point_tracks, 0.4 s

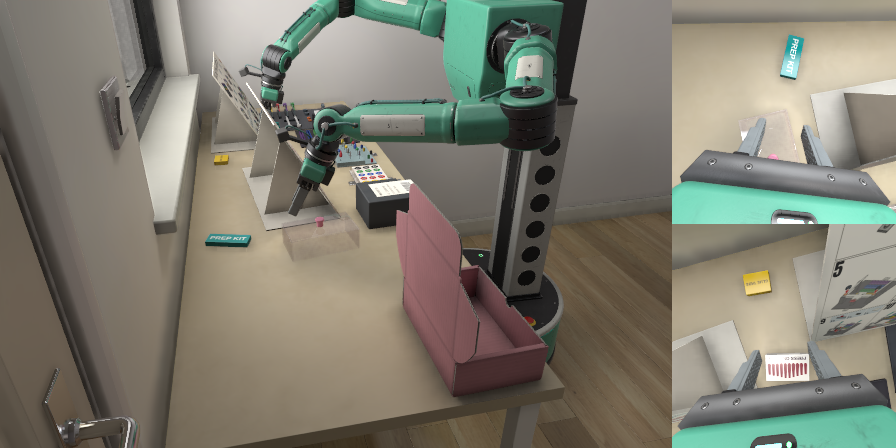R -238 -328 1683, -27 86 43, -14 -48 87, 68. L -90 -46 1169, -42 78 46, 6 -49 87, 52. Base. Camera 625, -3 -88 -48
0: (269.7, 85.9, 1.631)
1: (261.9, 126.3, 1.645)
2: (261.4, 117.8, 1.721)
10: (316.7, 157.9, 1.113)
11: (297.1, 195.4, 1.200)
12: (292.9, 210.0, 1.137)
base: (0.000, 0.000, 0.000)

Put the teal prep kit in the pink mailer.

0: (242.2, 93.8, 1.603)
1: (234.5, 135.0, 1.615)
2: (235.1, 125.7, 1.694)
10: (271.6, 161.7, 1.126)
11: (255.6, 198.5, 1.214)
12: (248.6, 213.4, 1.148)
